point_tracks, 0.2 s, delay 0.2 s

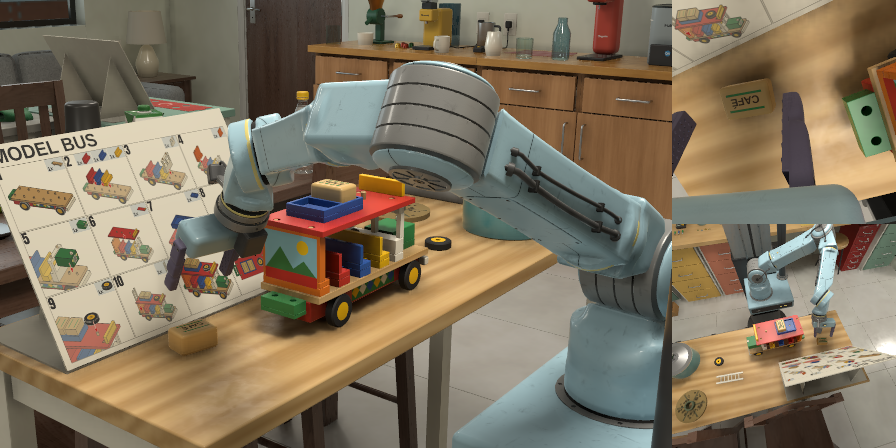R -149 56 1175, -31 73 60, 76 -19 62, 72. Camera 485, 0 -96 -28
0: (245.2, 197.7, 1.102)
1: (192.5, 273.3, 1.146)
2: (250.6, 258.1, 1.203)

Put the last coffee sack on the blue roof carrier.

0: (237.2, 229.2, 1.105)
1: (185.0, 303.2, 1.150)
2: (243.6, 286.9, 1.206)
